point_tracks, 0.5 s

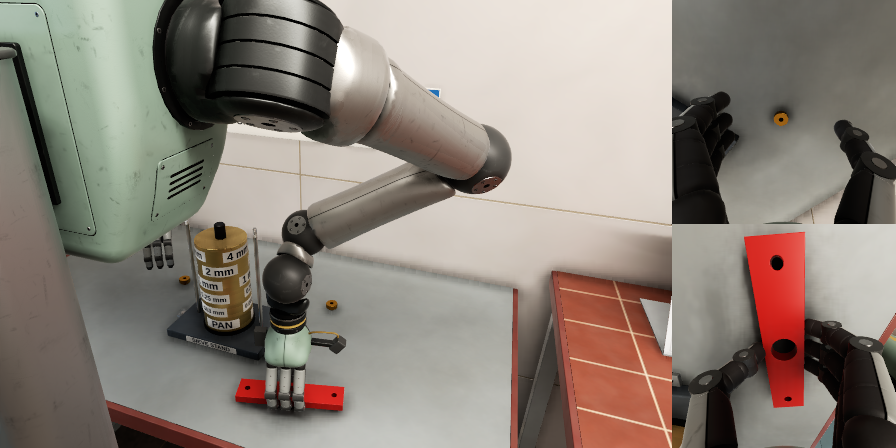R -81 296 819, -2 90 43, -8 43 -90, 36, tips 0 -27 144, 23 27 146, 0 26 146, -23 26 146. L -424 61 1119, -3 90 43, -26 -42 87, 109, tips 0 64 145, 23 -62 147, 0 -63 146, -23 -63 147. Base. Camera 650, 1 -90 -43
0: (287.8, 335.3, 0.768)
1: (291.8, 377.6, 0.845)
2: (286.5, 401.3, 0.794)
3: (0.000, -0.027, 0.144)
4: (0.023, 0.027, 0.146)
5: (0.000, 0.026, 0.146)
6: (-0.023, 0.026, 0.146)
10: (153.7, 202.5, 1.067)
11: (162.4, 236.1, 1.175)
12: (158.6, 261.1, 1.063)
13: (0.000, 0.064, 0.145)
14: (0.023, -0.062, 0.147)
15: (0.000, -0.063, 0.146)
16: (-0.023, -0.063, 0.147)
base: (0.000, 0.000, 0.000)

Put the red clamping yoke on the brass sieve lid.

0: (283.0, 270.9, 0.745)
1: (286.3, 323.2, 0.815)
2: (282.0, 338.3, 0.778)
3: (0.000, -0.004, 0.135)
4: (0.023, 0.013, 0.143)
5: (0.000, 0.012, 0.142)
6: (-0.023, 0.013, 0.142)
10: (153.6, 202.5, 1.067)
11: (162.4, 236.1, 1.175)
12: (158.5, 261.1, 1.063)
13: (0.000, 0.065, 0.145)
14: (0.023, -0.063, 0.147)
